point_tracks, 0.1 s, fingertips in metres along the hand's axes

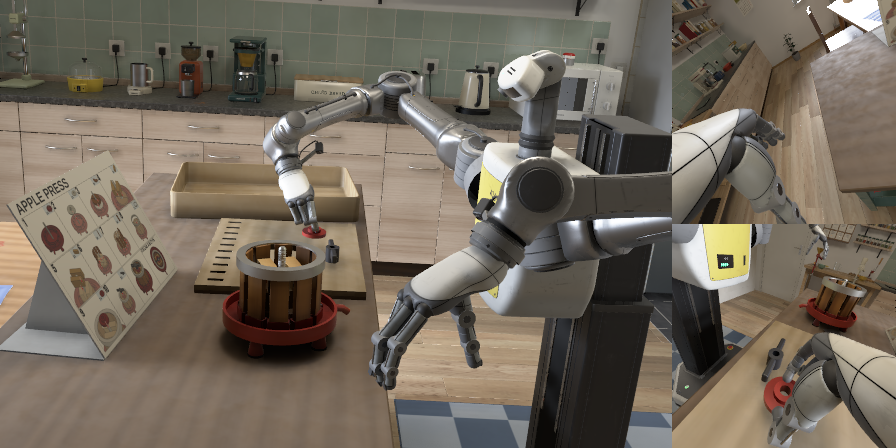R -49 10 1764, 30 90 32, 8 31 -95, 23, tips 15 21 123, 18 72 123, 7 48 68, -11 46 60. L 107 162 864, -6 95 31, 92 -6 38, 104, tips 9 10 133, 25 -112 135, 6 -113 135, -11 -113 131. Camera 625, 6 -95 -31
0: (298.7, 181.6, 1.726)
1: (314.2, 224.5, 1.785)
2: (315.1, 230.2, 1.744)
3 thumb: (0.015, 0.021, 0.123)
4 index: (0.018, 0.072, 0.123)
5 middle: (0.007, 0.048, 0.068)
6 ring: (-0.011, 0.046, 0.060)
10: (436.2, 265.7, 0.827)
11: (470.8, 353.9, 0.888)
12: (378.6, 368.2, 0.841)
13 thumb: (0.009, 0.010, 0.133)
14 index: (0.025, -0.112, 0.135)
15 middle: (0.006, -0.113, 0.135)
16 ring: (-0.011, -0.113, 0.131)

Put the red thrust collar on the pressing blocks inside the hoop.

0: (295.7, 178.2, 1.674)
1: (311.3, 223.0, 1.729)
2: (312.9, 226.8, 1.703)
3 thumb: (0.017, 0.040, 0.117)
4 index: (0.021, 0.056, 0.117)
6 ring: (-0.011, 0.045, 0.061)
10: (435.9, 266.1, 0.827)
11: (470.5, 354.3, 0.887)
12: (378.3, 368.6, 0.840)
